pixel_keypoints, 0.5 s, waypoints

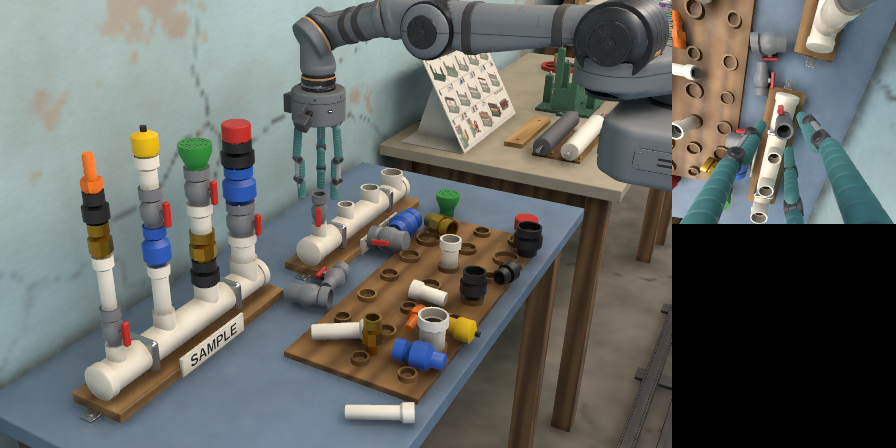R -33 -69 1484, 0 90 43, -90 18 -38, 56. Base. Camera 1504, 0 -90 -43

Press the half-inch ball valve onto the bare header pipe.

R482387512491471507473475517 B500500500
